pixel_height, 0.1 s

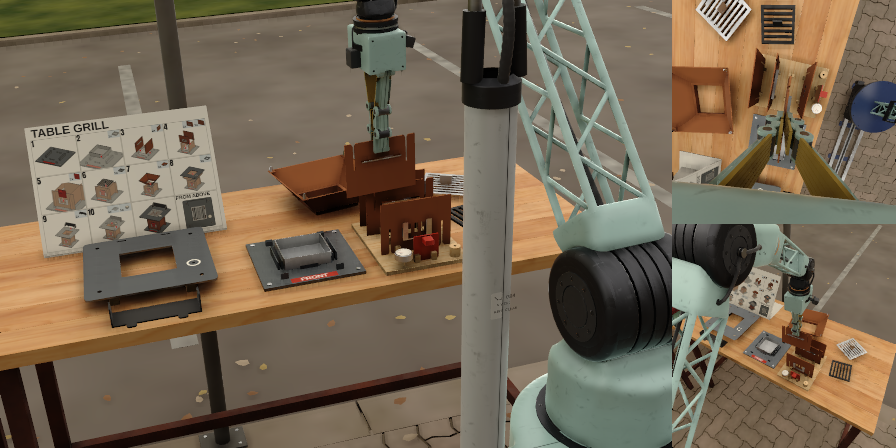R 61 609 1710, 0 100 3, 34 3 -94, 2. Camera 852, -2 42 91, 100 5 0

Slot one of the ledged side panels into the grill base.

R363136256499481500498
